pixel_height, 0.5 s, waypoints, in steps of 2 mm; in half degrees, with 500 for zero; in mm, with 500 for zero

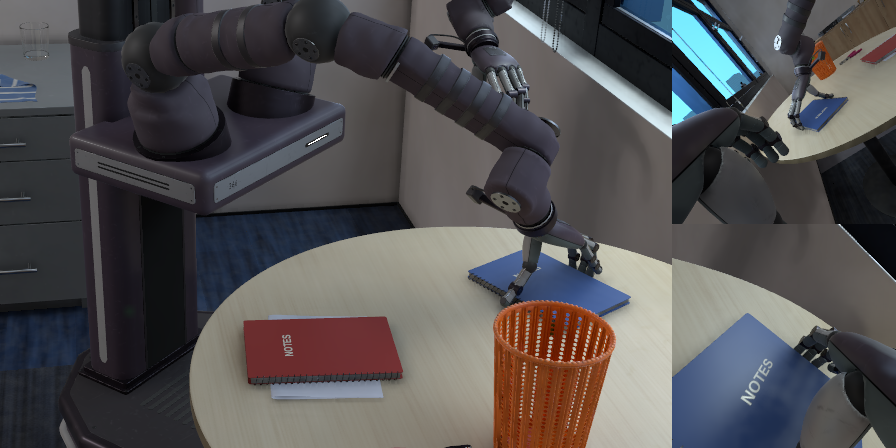R 354 850 1544, 1 100 1, 75 -1 66, 114, tips 14 -46 122, 21 129 126, 3 129 126, -13 129 123, -30 126 108. L 317 727 1959, 11 91 -40, -24 42 87, 88, tips 15 10 140, 21 -93 141, 4 -93 141, -12 -93 136, -28 -96 121. Camera 1589, 2 43 90, 100 -4 0

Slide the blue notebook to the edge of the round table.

R524264368500461501500t500501501i500498501m501499501r500499500l500500500 L491122431500500500499i500500500m500500500r500500500l500500500
